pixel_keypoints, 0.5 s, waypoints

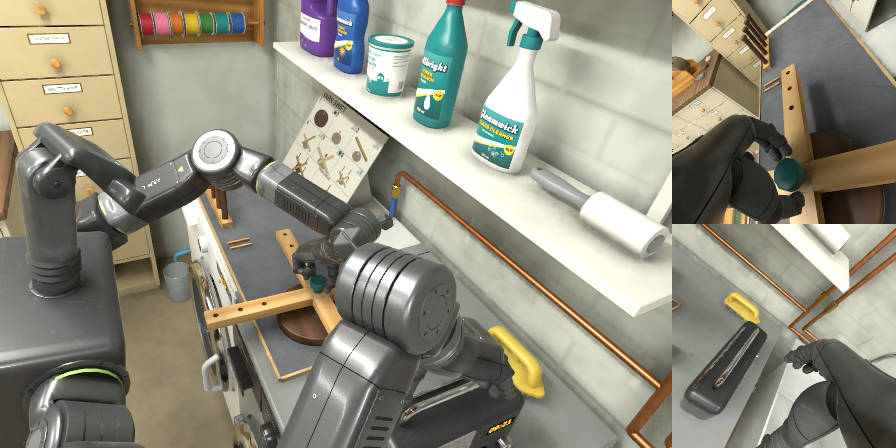R 116 186 504, -8 82 57, 89 -19 41, 96, tips 15 -12 123, 21 106 124, 4 106 125, -13 107 122, -28 104 102. L -38 121 964, -8 82 57, 66 47 -59, 44, tips 15 -17 124, 23 -75 125, 6 -77 125, -10 -41 66, -22 -39 60. Base. Camera 762, 8 -82 -57

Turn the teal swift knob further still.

R627632500 L486516501484595498480572502t500497500i500510500m500508500r500500499l500500500 B500500500
